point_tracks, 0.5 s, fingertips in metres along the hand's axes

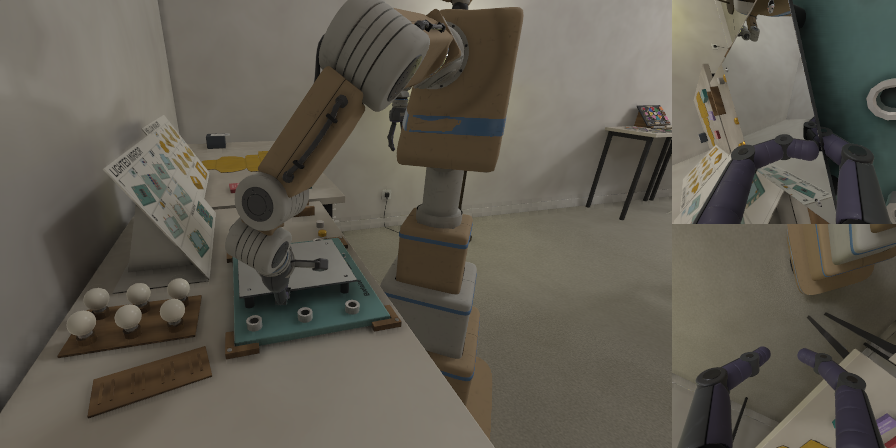R 237 -304 1367, -1 92 39, -67 28 -69, 29, tips 0 -23 146, 0 23 147. L -96 103 689, 3 33 94, -3 94 -33, 0, tips 0 20 141, 0 21 111. Base. Camera 425, 1 -92 -39
0: (398.1, 113.5, 1.319)
1: (398.9, 144.6, 1.384)
2: (392.0, 146.3, 1.350)
3 thumb: (0.000, -0.023, 0.146)
4 index: (0.000, 0.023, 0.147)
10: (274.7, 261.5, 0.576)
11: (286.0, 280.3, 0.686)
12: (286.7, 270.2, 0.692)
13 thumb: (0.000, 0.020, 0.141)
14 index: (0.000, 0.021, 0.111)
base: (0.000, 0.000, 0.000)

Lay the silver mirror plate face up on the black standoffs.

0: (398.1, 113.5, 1.320)
1: (399.0, 144.7, 1.384)
2: (392.0, 146.3, 1.350)
3 thumb: (0.000, -0.024, 0.146)
4 index: (0.000, 0.023, 0.146)
10: (274.0, 264.3, 0.578)
11: (285.3, 282.3, 0.688)
12: (286.0, 272.3, 0.695)
13 thumb: (0.000, 0.008, 0.136)
14 index: (0.000, 0.024, 0.112)
